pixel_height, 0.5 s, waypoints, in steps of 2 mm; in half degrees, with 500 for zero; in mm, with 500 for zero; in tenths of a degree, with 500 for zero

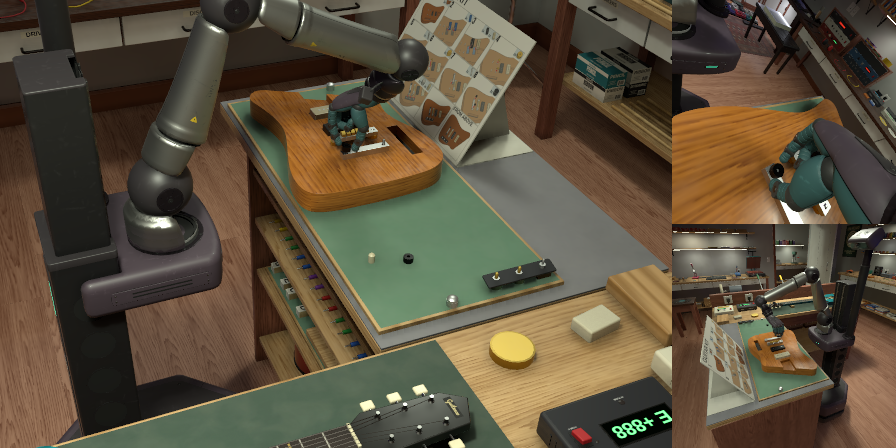R 43 885 1522, 0 100 1, -85 -1 53, 12, tips 15 28 124, 15 66 125, 6 44 74, -10 41 66, -22 40 59. Base. Camera 1831, 1 58 81, 100 -2 0

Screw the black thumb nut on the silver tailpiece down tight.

R346143472499462500501t500500500i500500500m500500500r500500500l500500500 B500500500
